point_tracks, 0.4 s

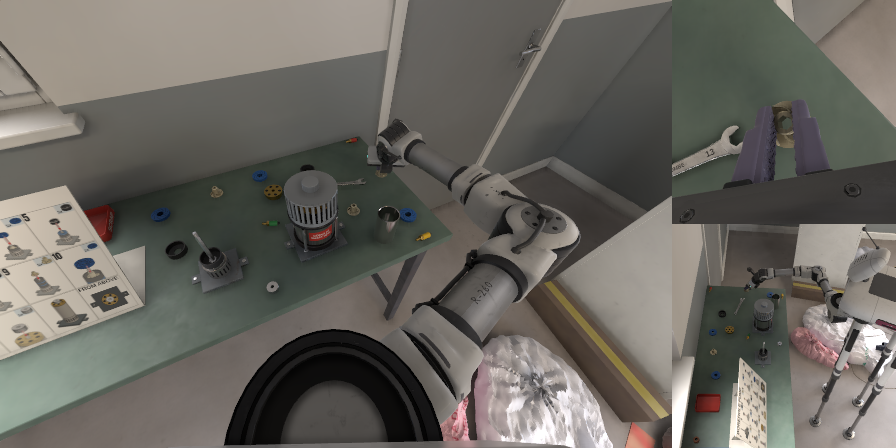R 154 -190 835, 5 8 100, 100 5 -6, 14. Base. Camera 597, 0 -63 -77
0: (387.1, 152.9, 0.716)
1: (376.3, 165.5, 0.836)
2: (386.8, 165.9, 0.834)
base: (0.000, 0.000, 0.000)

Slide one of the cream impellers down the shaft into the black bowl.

0: (376.0, 137.1, 0.630)
1: (366.4, 153.8, 0.750)
2: (373.2, 153.8, 0.749)
